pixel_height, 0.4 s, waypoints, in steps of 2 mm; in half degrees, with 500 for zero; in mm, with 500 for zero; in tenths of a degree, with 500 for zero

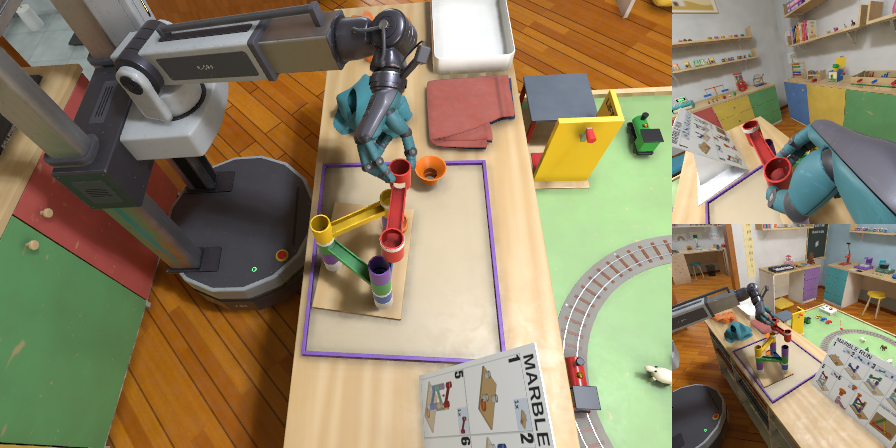R 21 627 453, 40 67 -63, -84 0 -54, 31, tips 15 22 122, 24 68 123, 6 69 123, -8 28 64, -17 31 56. Base. Camera 1662, -12 87 49, 99 14 0

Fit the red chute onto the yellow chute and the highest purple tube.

R386178511499503499485t502521494i498489497m499489496r500500499l501500501
